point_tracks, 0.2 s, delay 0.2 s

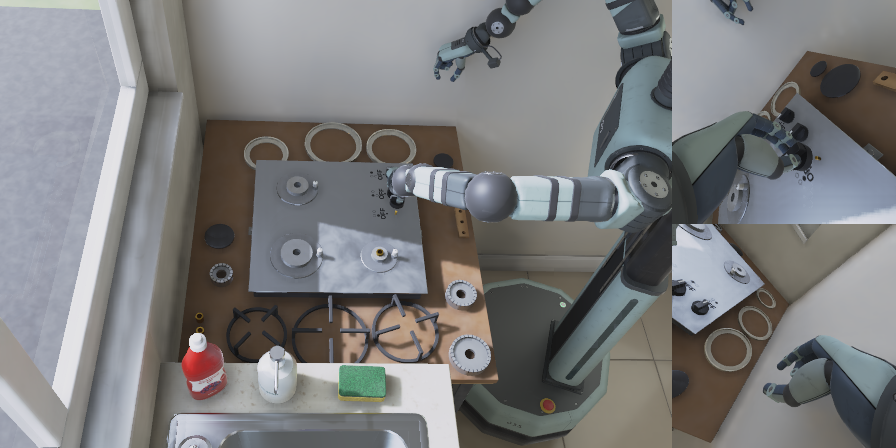R 284 -381 1759, -6 58 81, -99 -14 3, 13, tips 13 21 105, 13 58 105, 5 36 62, -8 34 55. L 154 -69 1666, -6 58 81, 3 81 -58, 7, tips 12 -29 104, 21 -47 105, 6 -49 105, -8 -36 47. Base. Camera 1429, 6 -58 -81
0: (454.4, 38.6, 1.662)
1: (451.3, 76.7, 1.759)
2: (438.5, 74.9, 1.760)
3: (0.013, 0.021, 0.105)
4: (0.013, 0.058, 0.105)
5: (0.005, 0.036, 0.062)
6: (-0.008, 0.034, 0.055)
10: (405.0, 163.0, 1.568)
11: (398.3, 199.4, 1.658)
12: (397.4, 190.7, 1.674)
13: (0.012, -0.029, 0.104)
14: (0.021, -0.047, 0.105)
15: (0.006, -0.049, 0.105)
16: (-0.008, -0.036, 0.047)
base: (0.000, 0.000, 0.000)

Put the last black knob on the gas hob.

0: (454.6, 38.7, 1.661)
1: (451.5, 76.7, 1.758)
2: (438.7, 75.0, 1.759)
10: (404.8, 165.0, 1.572)
11: (398.0, 200.0, 1.664)
12: (397.3, 193.5, 1.675)
13: (0.014, -0.044, 0.099)
14: (0.018, -0.040, 0.102)
15: (0.005, -0.042, 0.101)
